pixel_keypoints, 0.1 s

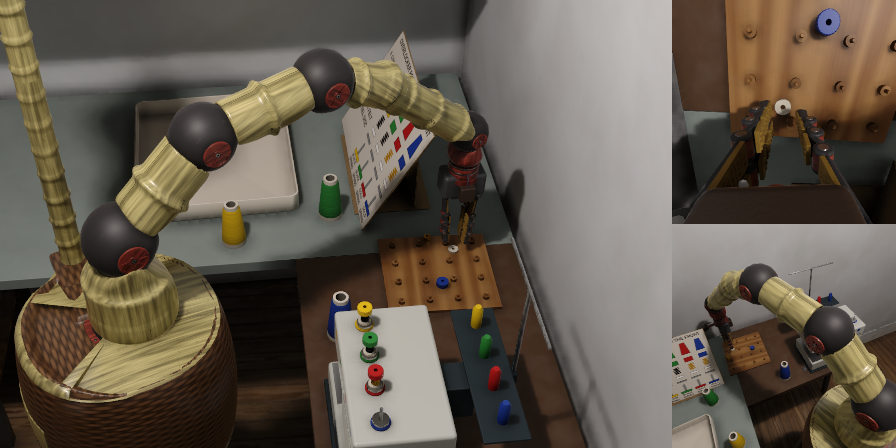R 261 18 2110, -2 73 68, -98 13 -16, 28. Base. Camera 1521, 0 -73 -69

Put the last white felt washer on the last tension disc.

R622454502627513502606517502 B500500500
